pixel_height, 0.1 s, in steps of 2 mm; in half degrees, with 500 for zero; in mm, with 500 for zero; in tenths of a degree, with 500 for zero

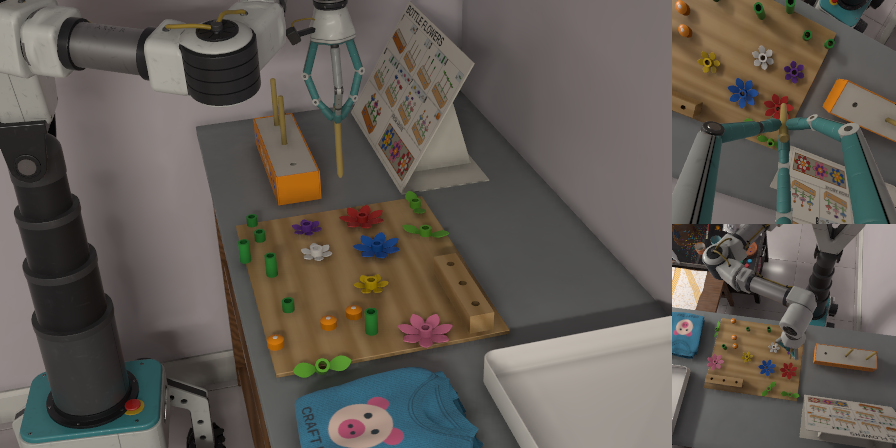R -31 673 1497, 0 100 0, -12 0 99, 7, tips 0 -10 198, 8 5 198, -9 5 198. Base. Camera 1709, -3 52 86, 100 5 0

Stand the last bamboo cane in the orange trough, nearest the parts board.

R315104516500500500493t500506498i489495496m510495496 B500500500
